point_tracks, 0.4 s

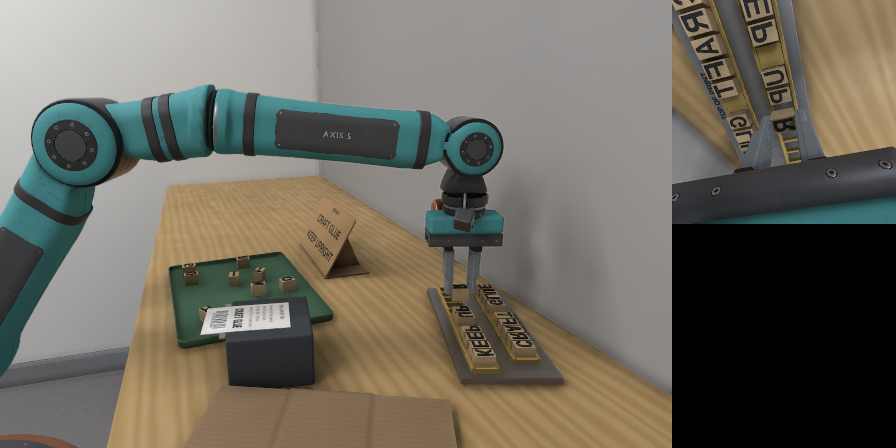R 199 99 773, 2 96 27, -100 1 3, 25. Base. Camera 1191, -2 -96 -27
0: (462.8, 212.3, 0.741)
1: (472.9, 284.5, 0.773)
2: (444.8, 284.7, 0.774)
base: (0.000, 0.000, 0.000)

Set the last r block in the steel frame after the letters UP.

0: (461.9, 228.5, 0.748)
1: (464.2, 299.7, 0.779)
2: (451.7, 299.7, 0.780)
